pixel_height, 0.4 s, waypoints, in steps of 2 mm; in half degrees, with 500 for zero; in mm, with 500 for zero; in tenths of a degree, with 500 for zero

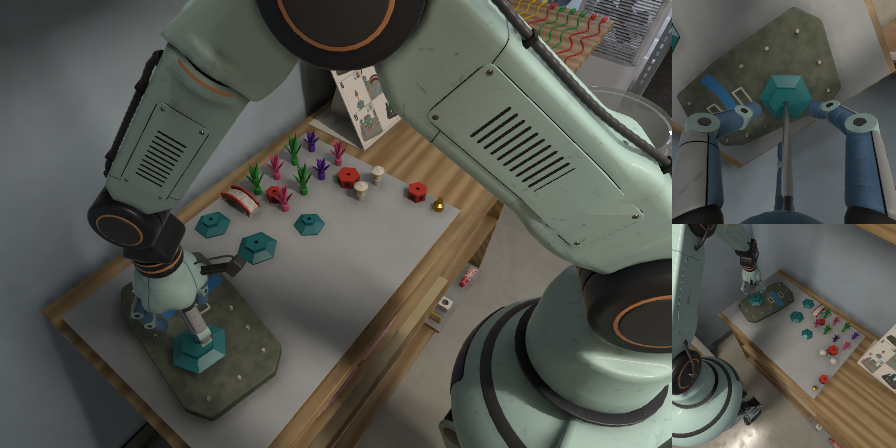R -227 614 348, -1 100 0, -32 0 -95, 60, tips 0 -38 146, 33 19 147, -33 19 147. Base. Camera 1516, 0 75 66, 100 0 0

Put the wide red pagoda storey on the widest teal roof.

R214275464499523500501t500500500i501500500m501500500 B500500501
